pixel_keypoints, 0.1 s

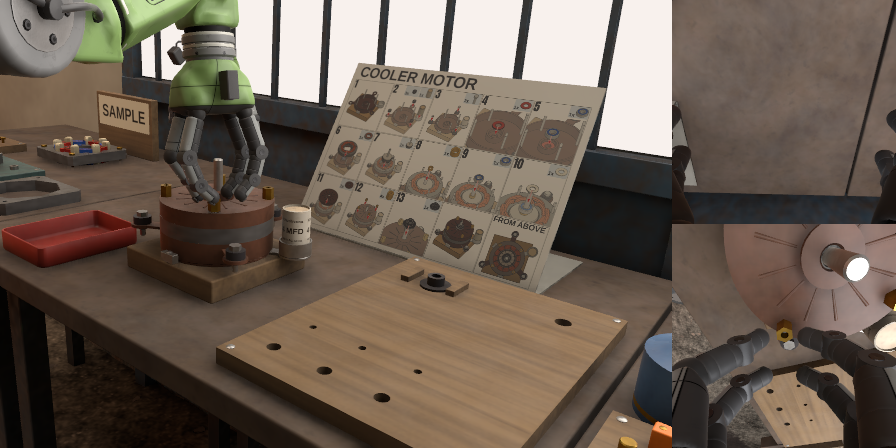R -138 -41 749, 4 99 16, 80 -13 59, 22, tips 18 -19 146, 18 19 146, -18 18 146, -18 -18 147. L -216 -170 1109, -5 95 30, -78 -22 58, 126, tips 19 86 139, 18 -86 139, -18 -86 139, -18 86 139. Base. Camera 307, 6 -95 -30

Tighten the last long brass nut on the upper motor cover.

R373294497377451497399440519i500500500m500501500r500499500 L377249499351345500406362500t500501500i500499500m500501500r500500500
